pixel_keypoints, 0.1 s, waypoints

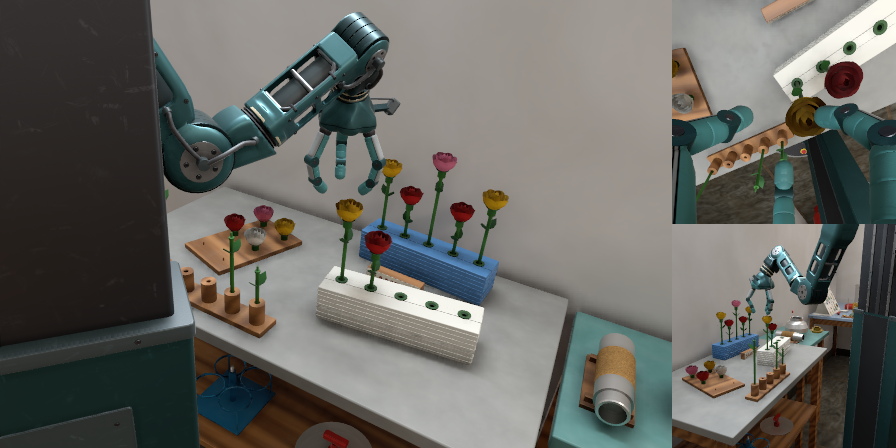R 10 -73 856, -7 88 47, 6 47 -88, 61, tips 0 -39 152, 34 19 152, -33 19 152. Base. Camera 583, 8 -88 -46

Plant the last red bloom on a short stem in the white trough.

R476335589471418582472445584t500500500i500500500m500500500 B500500500
